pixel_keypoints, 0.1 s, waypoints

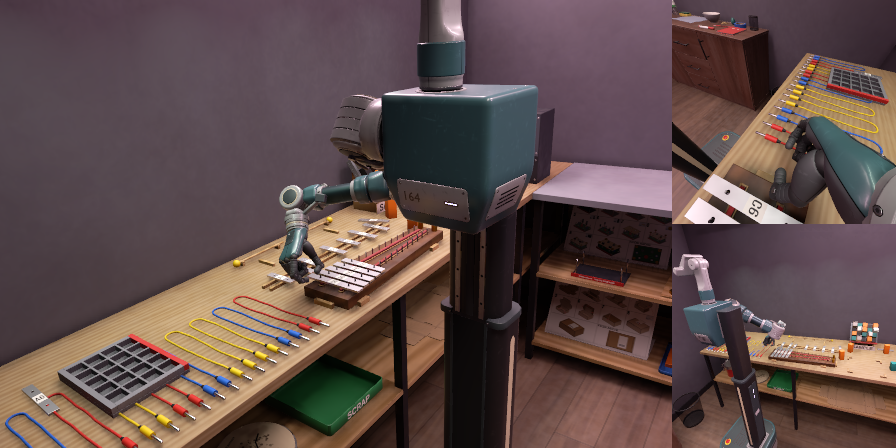R -57 142 1364, 50 86 7, -55 38 -75, 18, tips 17 24 107, 17 70 108, 6 44 74, -10 41 66, -21 39 60. Base. Camera 670, -6 -94 -34

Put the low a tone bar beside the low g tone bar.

R453521500482575502471587498t500500500i499501500m500500499r500500500l500501500 B588509521
